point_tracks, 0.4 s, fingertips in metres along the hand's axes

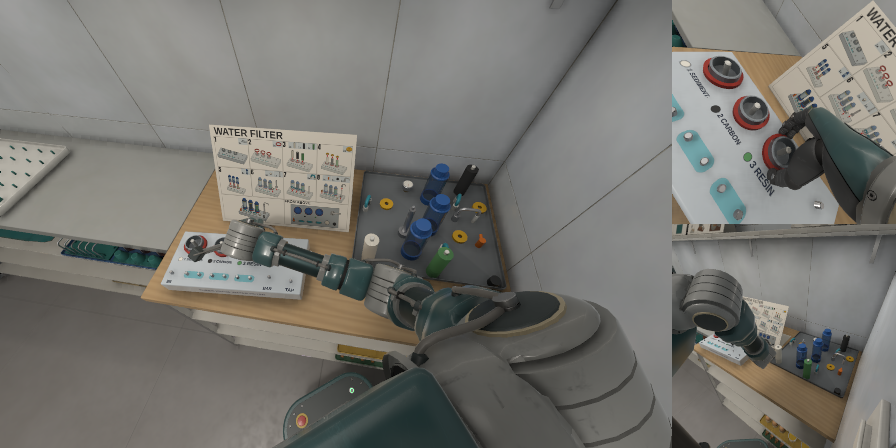R -243 66 754, 0 56 83, -36 -78 52, 56, tips 15 10 124, 24 81 125, 7 82 125, -11 43 56, -22 42 51. Base. Head -27 56. Camera 725, 0 -56 -83
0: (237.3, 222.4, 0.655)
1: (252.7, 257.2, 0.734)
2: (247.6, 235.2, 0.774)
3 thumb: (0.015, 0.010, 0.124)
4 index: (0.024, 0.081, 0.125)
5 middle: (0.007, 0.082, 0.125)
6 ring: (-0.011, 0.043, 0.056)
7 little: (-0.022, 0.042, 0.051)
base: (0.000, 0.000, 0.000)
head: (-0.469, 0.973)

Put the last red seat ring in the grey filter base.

0: (237.3, 219.7, 0.645)
1: (253.2, 256.2, 0.723)
2: (247.6, 232.2, 0.766)
3 thumb: (0.015, 0.007, 0.124)
4 index: (0.024, 0.085, 0.125)
5 middle: (0.007, 0.085, 0.125)
6 ring: (-0.010, 0.043, 0.056)
head: (-0.468, 0.972)
